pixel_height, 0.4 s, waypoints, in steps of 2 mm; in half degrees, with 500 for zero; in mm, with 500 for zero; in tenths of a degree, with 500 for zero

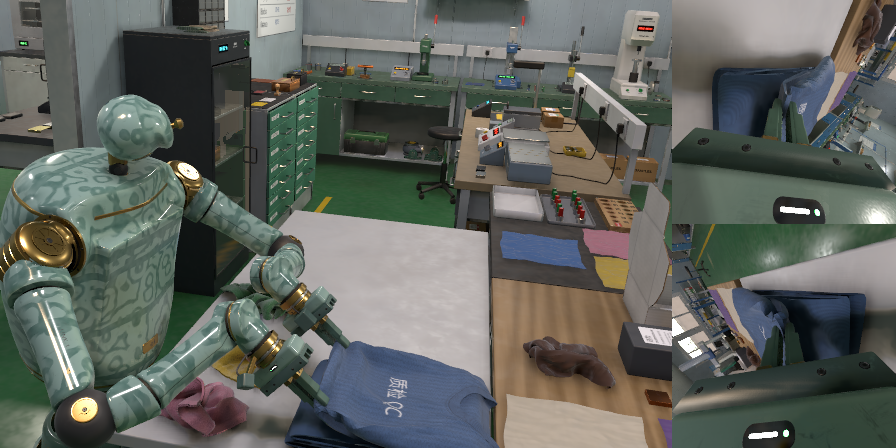R 4 705 1014, 74 66 -15, -64 75 14, 6. L 46 707 1223, 73 66 -16, 65 -75 -13, 7. Base. Camera 1599, 2 34 94, 100 -5 0

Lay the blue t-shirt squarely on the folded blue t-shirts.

R306410434502500510499 L329352434502499510498 B500500500
